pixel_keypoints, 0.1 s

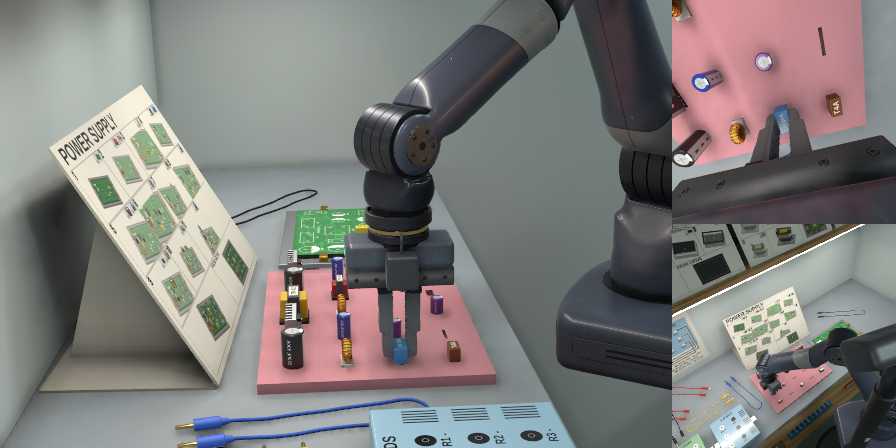R 69 129 1022, 3 96 29, 100 -4 3, 14. Camera 453, -3 -96 -29

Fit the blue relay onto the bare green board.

R561494499552653499571652499
